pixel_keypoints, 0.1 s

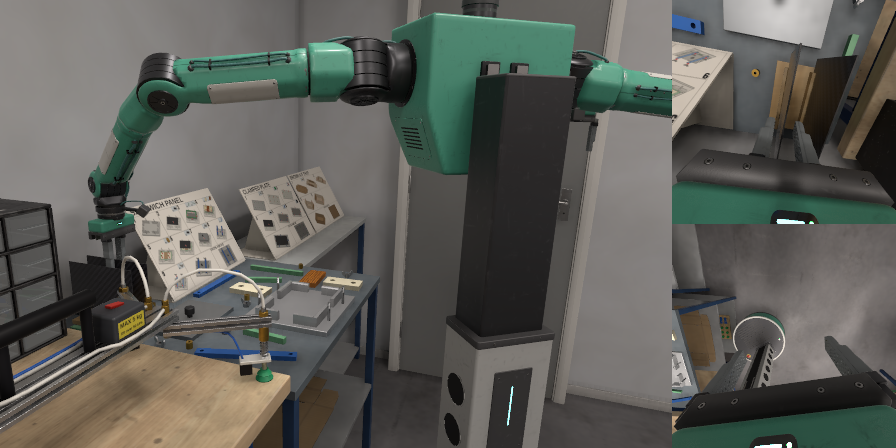R 699 -233 1402, -2 97 23, 100 4 -7, 110. L -578 100 1223, -2 97 23, -32 21 -92, 26. Base. Camera 550, 2 -97 -24

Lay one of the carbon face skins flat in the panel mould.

R735322500708383500752384500 L276489501274559501287551501 B500500500
